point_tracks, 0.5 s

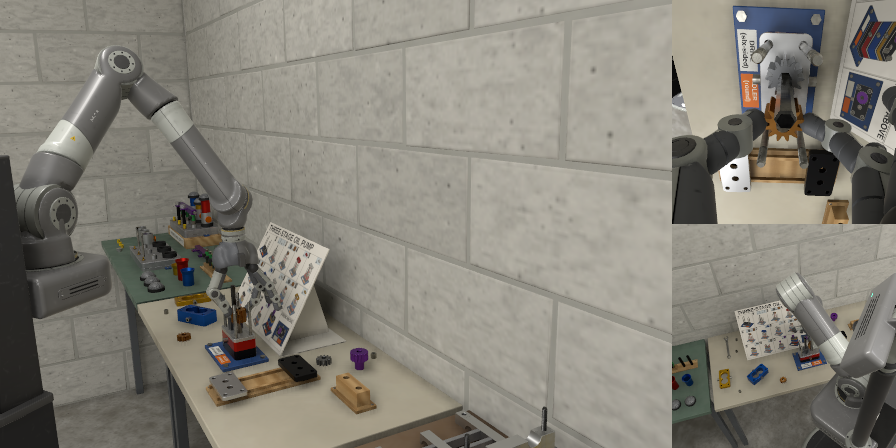R -248 209 1513, 3 98 21, 90 -12 43, 29, tips 0 -28 175, 30 95 176, 0 25 177, -30 95 176. Base. Camera 645, -3 -98 -21
0: (234.3, 259.9, 1.488)
1: (227.9, 307.2, 1.502)
2: (246.7, 303.8, 1.524)
3: (0.000, -0.028, 0.175)
4: (0.030, 0.095, 0.176)
5: (0.000, 0.025, 0.177)
6: (-0.030, 0.095, 0.176)
base: (0.000, 0.000, 0.000)

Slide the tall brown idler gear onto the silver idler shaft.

0: (235.1, 270.2, 1.493)
1: (231.7, 316.7, 1.511)
2: (244.8, 314.2, 1.526)
3: (0.000, -0.007, 0.167)
5: (0.000, -0.009, 0.162)
6: (-0.030, 0.094, 0.176)
